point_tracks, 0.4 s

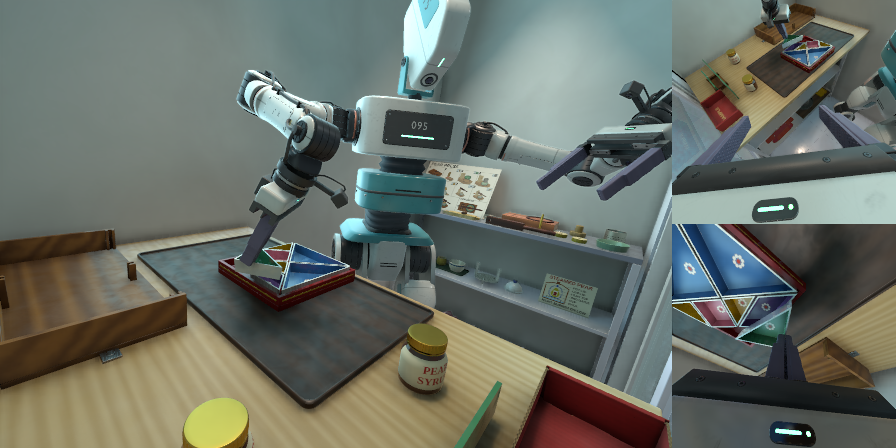R -164 62 599, -52 77 39, -24 30 -92, 2. L 464 -74 620, -79 61 2, -16 -24 96, 128. Camera 321, 9 -96 -25
0: (276.6, 206.1, 0.553)
1: (251.3, 253.4, 0.609)
2: (245.8, 257.9, 0.590)
10: (620.3, 147.9, 0.617)
11: (541.4, 181.4, 0.691)
12: (608.0, 190.8, 0.549)

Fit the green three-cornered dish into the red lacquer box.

0: (256.4, 201.7, 0.593)
1: (241.5, 244.9, 0.662)
2: (234.2, 248.0, 0.646)
10: (620.2, 147.9, 0.617)
11: (541.3, 181.4, 0.691)
12: (608.0, 190.8, 0.549)
